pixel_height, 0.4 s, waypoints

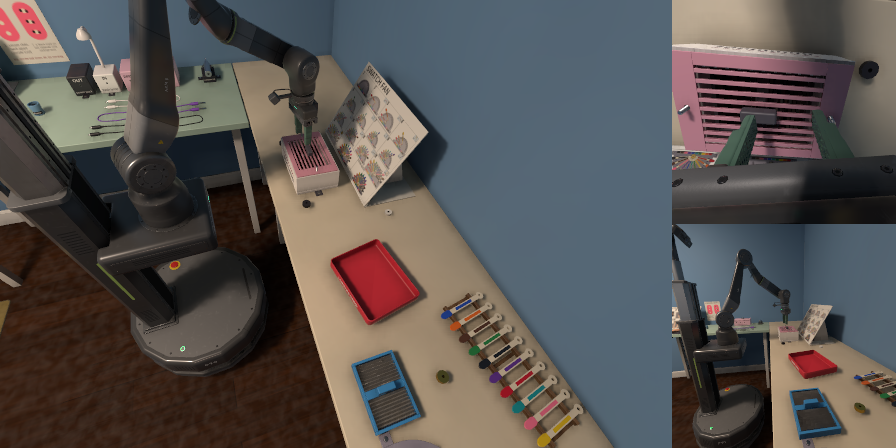R -65 621 861, 0 100 0, -48 0 87, 57. Base. Camera 749, 5 78 62, 100 -7 0

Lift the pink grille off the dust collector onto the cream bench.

R308148094499519500500 B500500500
